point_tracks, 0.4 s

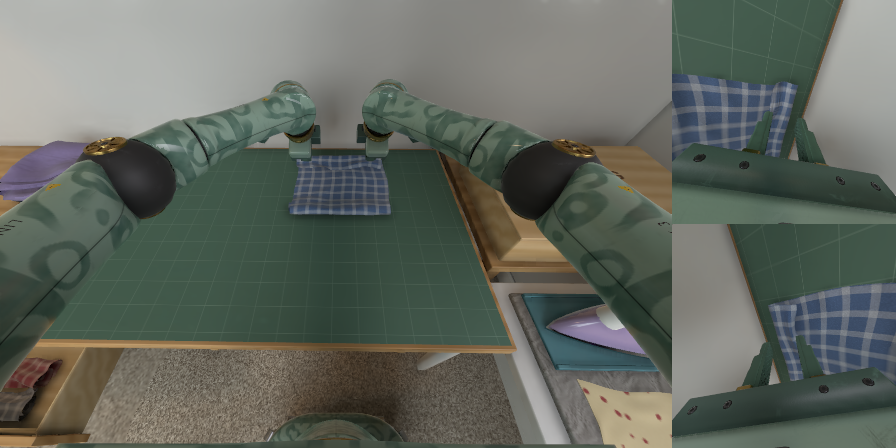R 94 -201 676, 0 9 100, -1 100 -9, 34. L -80 -199 676, 1 9 100, 1 -100 9, 32. Base. Head 0 52. Camera 1284, 0 -62 -78
0: (377.0, 127.9, 0.556)
1: (369.6, 139.3, 0.678)
2: (369.7, 158.5, 0.673)
10: (298.5, 128.8, 0.556)
11: (305.4, 140.1, 0.678)
12: (305.1, 158.8, 0.673)
base: (0.000, 0.000, 0.000)
head: (0.002, 0.901)

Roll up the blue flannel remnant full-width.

0: (379.7, 125.5, 0.517)
1: (371.2, 148.5, 0.640)
2: (372.1, 167.9, 0.622)
10: (296.3, 126.5, 0.518)
11: (304.0, 149.4, 0.641)
12: (302.9, 168.7, 0.623)
head: (0.002, 0.902)
